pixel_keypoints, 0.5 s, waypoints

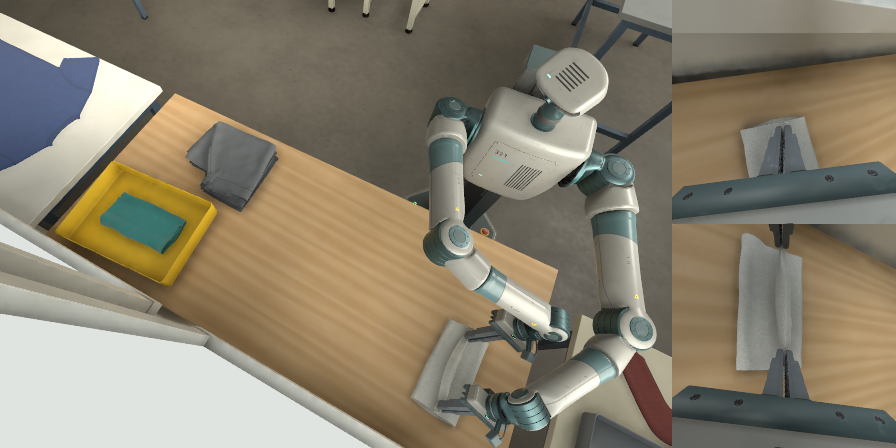R 422 353 1079, -52 38 77, -71 -70 -13, 4. L 313 529 997, -52 39 76, -71 -69 -13, 4. Base. Camera 1986, 1 -38 -92

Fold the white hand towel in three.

R671668525636674520633669520 L645781530607772525611777525 B500500500
